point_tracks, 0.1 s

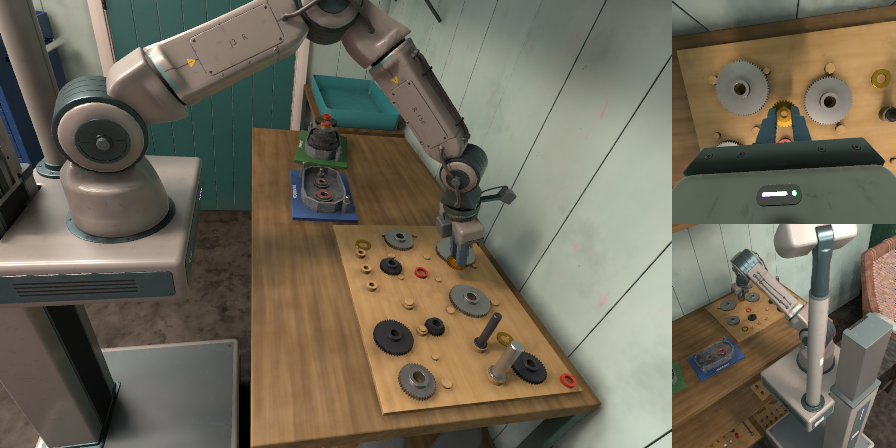R 267 69 802, 17 76 63, 15 62 -77, 20. Base. Camera 1341, 15 -79 -59
0: (460.1, 211.9, 0.726)
1: (454.0, 248.5, 0.817)
2: (461.5, 261.0, 0.786)
base: (0.000, 0.000, 0.000)

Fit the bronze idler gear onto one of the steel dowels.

0: (439.5, 197.6, 0.751)
1: (436.0, 236.7, 0.837)
2: (440.0, 242.6, 0.822)
